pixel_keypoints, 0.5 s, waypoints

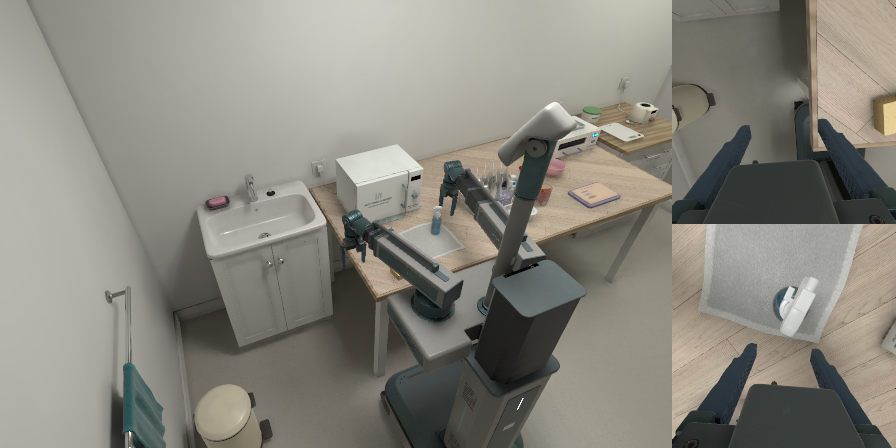R 541 -70 2008, 5 77 63, -56 -50 66, 64. L 75 165 1755, 4 77 64, 93 -27 26, 80. Camera 2139, -4 -77 -64

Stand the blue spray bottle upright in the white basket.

R604452491607488491594476492 L516525500
